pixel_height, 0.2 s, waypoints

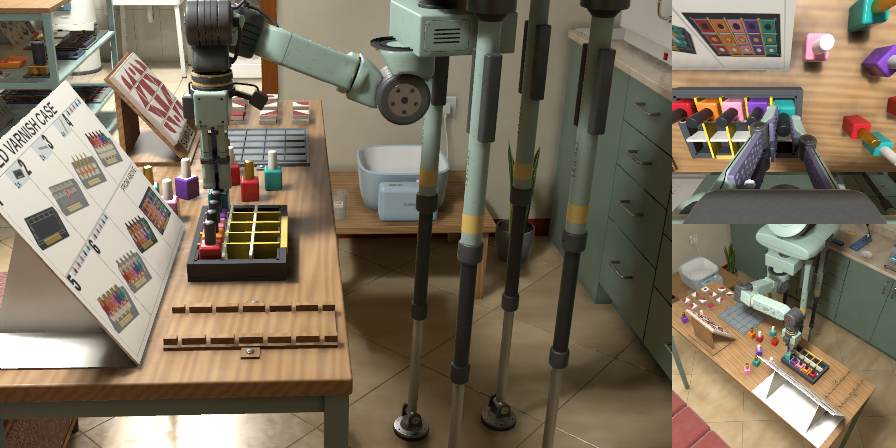R -190 463 1258, 0 100 0, -4 0 100, 15. Base. Camera 562, 0 40 92, 100 -1 0

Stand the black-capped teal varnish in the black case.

R218183084500500500492
